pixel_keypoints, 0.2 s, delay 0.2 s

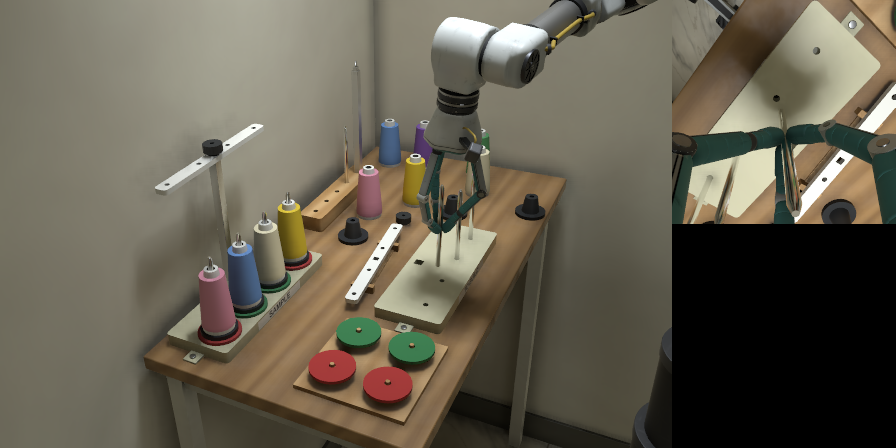R 168 2 1171, -3 84 54, -95 -19 24, 3, tips 0 -6 199, 7 4 199, -7 4 199. Base. Camera 714, -4 -87 -50

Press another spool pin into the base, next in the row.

R615413501614514500597509501t500511496i483492493m517491492 B500500500
